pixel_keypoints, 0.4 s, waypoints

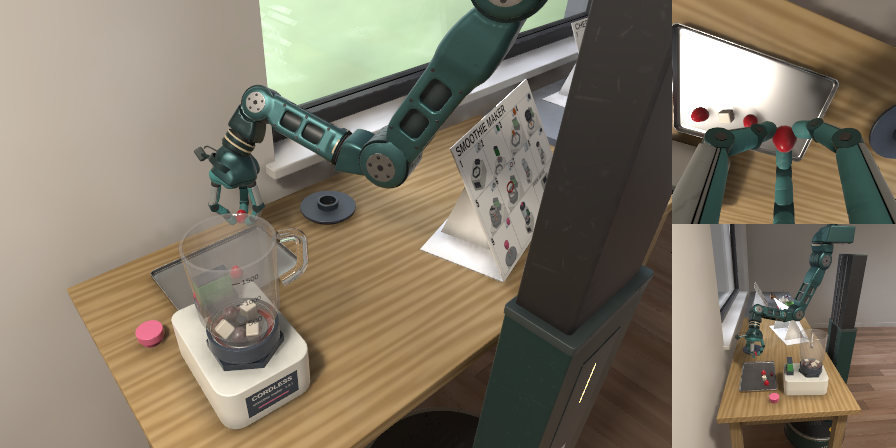R -196 -17 1096, 1 81 59, 89 -28 36, 22, tips 0 -18 152, 17 10 152, -17 10 151. Base. Camera 742, -2 -81 -59

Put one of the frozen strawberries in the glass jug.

R378375339381470348394462349t500508497i489494495m510495495 B500500500
